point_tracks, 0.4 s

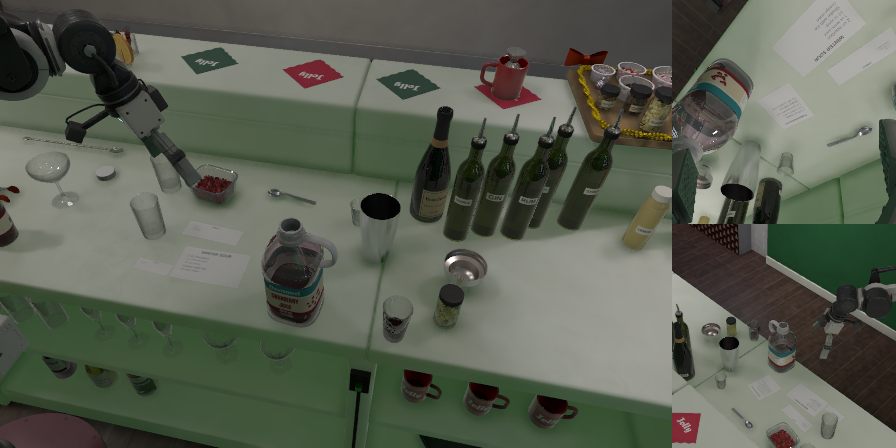R -284 -100 871, 29 64 71, -65 -42 64, 126. Base. Camera 853, 1 -71 -70
0: (136.1, 112.8, 0.785)
1: (194.4, 181.5, 0.825)
2: (158.2, 153.2, 0.918)
base: (0.000, 0.000, 0.000)

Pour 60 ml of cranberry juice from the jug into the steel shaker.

0: (162.3, 135.0, 0.796)
1: (202.2, 212.3, 0.825)
2: (205.0, 161.7, 0.930)
